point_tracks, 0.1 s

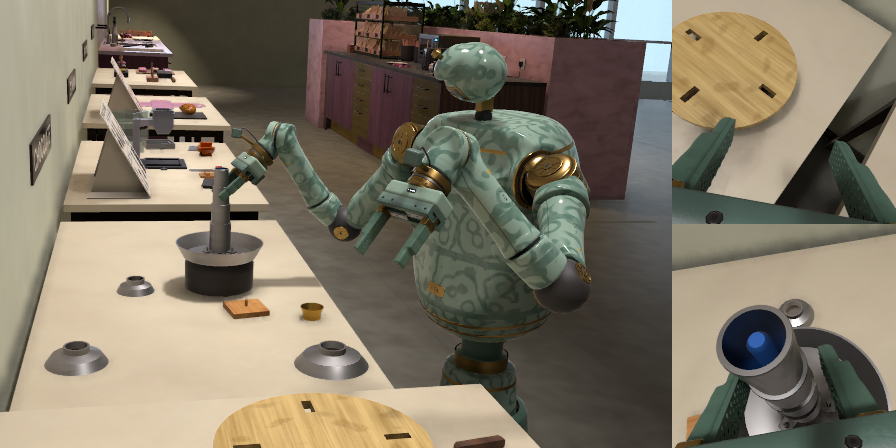R -292 -78 2119, -72 68 -12, -37 -24 90, 56. L 71 44 1312, -56 77 -29, -66 -21 72, 78. Base. Camera 708, 5 -97 -24
0: (254.4, 160.0, 2.133)
1: (223.1, 195.1, 2.085)
2: (215.7, 188.9, 2.153)
10: (421.7, 192.6, 1.347)
11: (359.3, 244.0, 1.347)
12: (403.5, 259.0, 1.277)
base: (0.000, 0.000, 0.000)

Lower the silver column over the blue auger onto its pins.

0: (254.2, 159.8, 2.133)
1: (223.6, 195.4, 2.079)
2: (215.0, 188.2, 2.158)
10: (421.6, 192.4, 1.347)
11: (359.1, 243.8, 1.347)
12: (403.3, 258.8, 1.277)
